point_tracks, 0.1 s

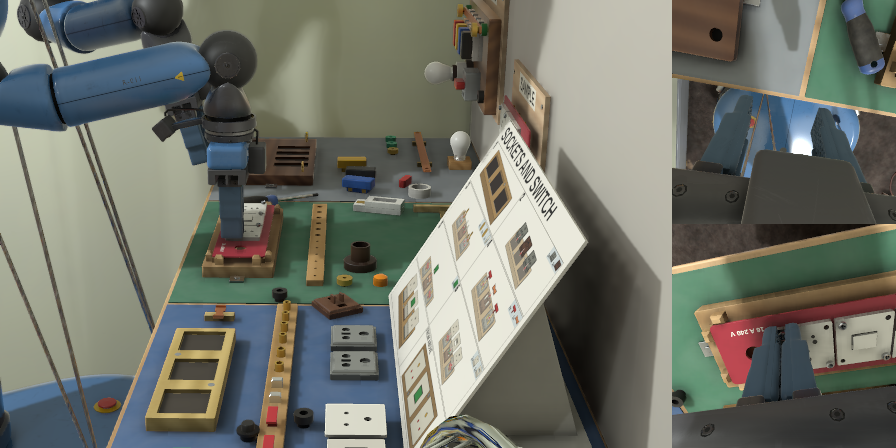R -138 4 1376, -1 94 33, 0 -33 94, 6. L -209 -115 1613, 25 91 33, 0 34 -94, 54. Base. Camera 510, 1 -94 -34
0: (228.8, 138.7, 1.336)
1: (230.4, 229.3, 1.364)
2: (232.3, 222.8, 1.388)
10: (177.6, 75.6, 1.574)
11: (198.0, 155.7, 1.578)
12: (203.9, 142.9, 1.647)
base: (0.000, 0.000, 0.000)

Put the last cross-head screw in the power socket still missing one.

0: (228.9, 138.7, 1.337)
1: (229.8, 231.2, 1.357)
2: (232.9, 221.1, 1.396)
